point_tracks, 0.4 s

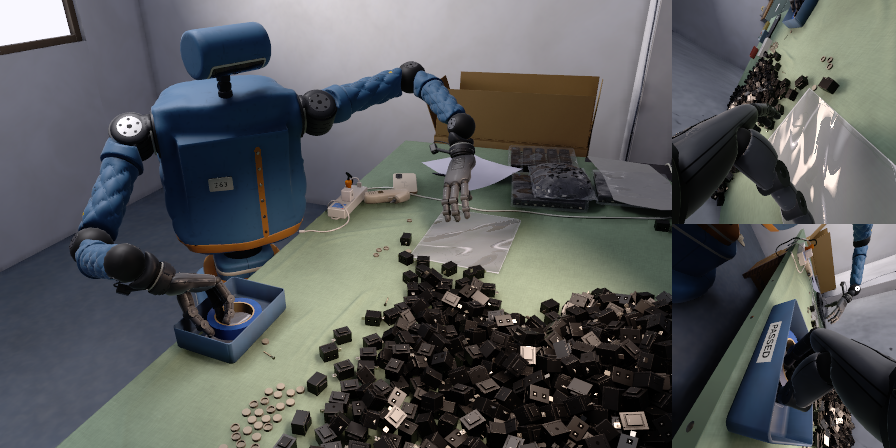R -239 201 1074, 49 87 9, 62 -42 66, 17, tips 17 24 124, 24 57 126, 6 57 125, -13 52 119. L 327 -38 1378, 30 92 26, 46 -37 81, 96, tips 16 30 113, 31 -122 113, 6 -123 114, -20 -123 111. Camera 1420, -5 -89 -44
0: (186.3, 271.1, 1.063)
1: (209.6, 327.2, 1.062)
2: (223.6, 317.3, 1.086)
3: (0.017, 0.024, 0.124)
4: (0.024, 0.057, 0.126)
5: (0.006, 0.057, 0.125)
6: (-0.013, 0.052, 0.119)
10: (449.7, 164.5, 1.347)
11: (466.7, 200.8, 1.425)
12: (454.7, 216.5, 1.331)
13: (0.016, 0.030, 0.113)
14: (0.031, -0.122, 0.113)
15: (0.006, -0.123, 0.114)
16: (-0.020, -0.123, 0.111)

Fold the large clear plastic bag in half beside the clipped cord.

0: (186.3, 271.1, 1.063)
1: (207.0, 328.9, 1.057)
2: (226.0, 315.6, 1.091)
3: (0.017, 0.023, 0.123)
4: (0.025, 0.069, 0.125)
5: (0.006, 0.069, 0.125)
6: (-0.015, 0.068, 0.121)
10: (449.6, 164.5, 1.347)
11: (466.6, 200.7, 1.425)
12: (454.6, 216.4, 1.331)
